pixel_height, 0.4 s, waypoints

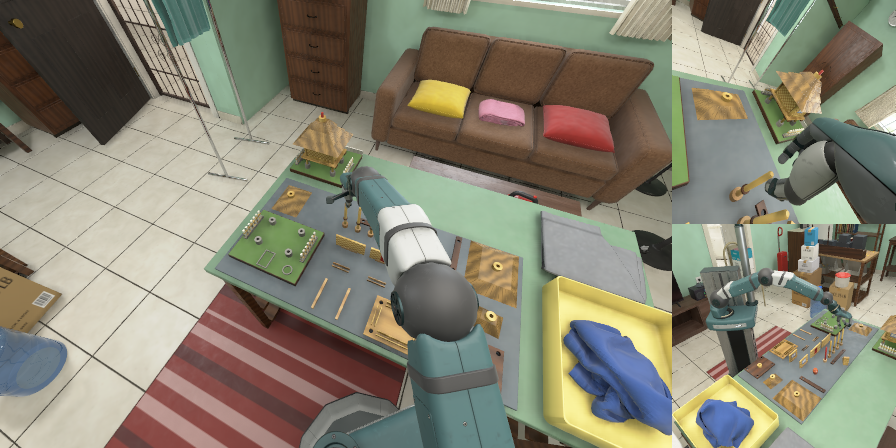R 35 645 562, -1 100 6, -15 -6 99, 15, tips 15 26 124, 15 68 126, 7 44 74. Base. Head 72 54. Camera 803, 0 81 58, 100 0 0

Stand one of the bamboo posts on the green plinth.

R346204128500500500501t500500500i500500500m500500500 B500500500
